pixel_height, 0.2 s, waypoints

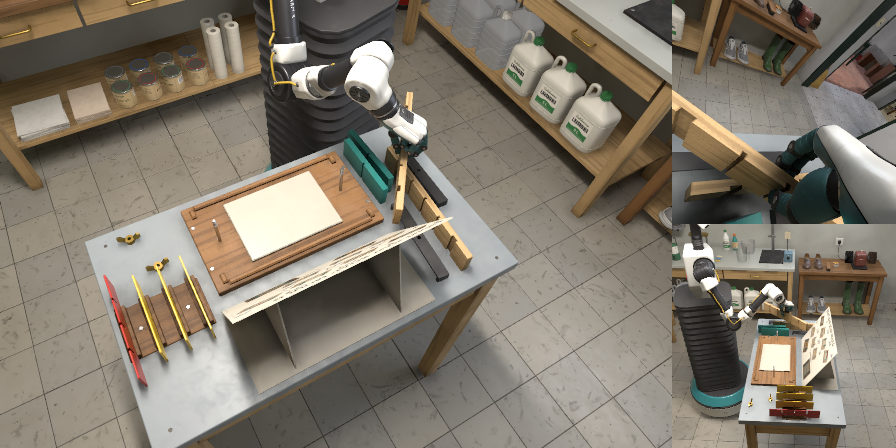R 190 836 777, 0 100 0, 99 0 -13, 9, tips 16 35 124, 24 59 125, 7 59 125, -10 42 56, -22 42 51. Base. Camera 970, 3 83 56, 100 -4 0

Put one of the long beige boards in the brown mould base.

R353182126500553500491t502519493i497491497m499490496r500500500l501499500 B500501500
